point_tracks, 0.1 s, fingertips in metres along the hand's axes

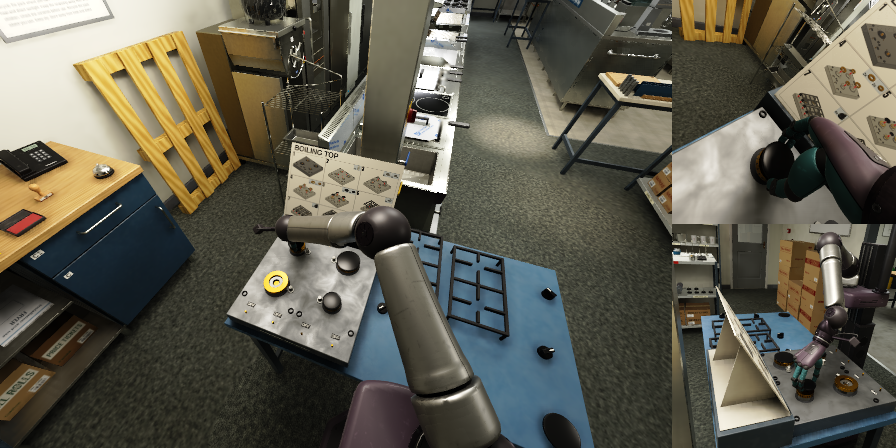R -150 63 970, 0 66 75, 0 -75 66, 54, tips 15 10 124, 24 80 125, 7 80 125, -10 43 56, -22 41 51. Base. Camera 885, 0 -66 -75
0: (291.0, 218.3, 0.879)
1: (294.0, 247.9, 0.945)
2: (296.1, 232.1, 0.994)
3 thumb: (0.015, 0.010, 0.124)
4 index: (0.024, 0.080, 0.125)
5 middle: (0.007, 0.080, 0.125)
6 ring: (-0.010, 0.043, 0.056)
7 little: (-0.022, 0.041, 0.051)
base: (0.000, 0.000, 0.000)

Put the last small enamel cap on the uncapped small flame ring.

0: (291.3, 218.6, 0.880)
1: (294.5, 246.5, 0.951)
2: (296.1, 233.9, 0.990)
3 thumb: (0.016, 0.041, 0.119)
4 index: (0.023, 0.065, 0.123)
5 middle: (0.007, 0.064, 0.122)
6 ring: (-0.011, 0.043, 0.056)
7 little: (-0.021, 0.041, 0.051)
